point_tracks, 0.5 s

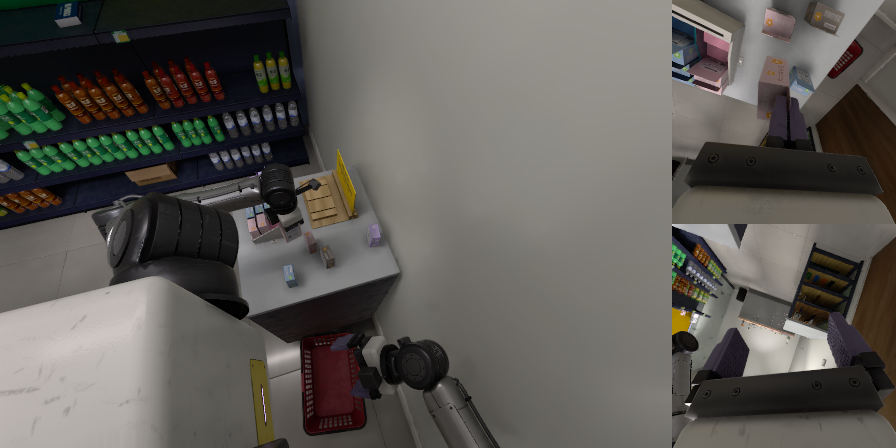R 29 310 576, -74 34 58, 41 91 -1, 94. L -129 0 742, 0 50 87, 52 74 -43, 1. Base. Head 74 60. Camera 894, 0 -50 -87
0: (396.1, 362.8, 0.506)
1: (337.4, 340.8, 0.576)
2: (359.0, 388.7, 0.575)
10: (281.5, 198.4, 0.638)
11: (290.8, 225.8, 0.737)
12: (287.5, 220.4, 0.746)
base: (0.000, 0.000, 0.000)
head: (1.299, 1.052)

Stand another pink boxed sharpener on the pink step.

0: (396.0, 362.9, 0.506)
1: (337.4, 340.8, 0.576)
2: (359.0, 388.7, 0.575)
10: (272.4, 185.1, 0.647)
11: (283.6, 213.0, 0.749)
12: (278.3, 209.5, 0.754)
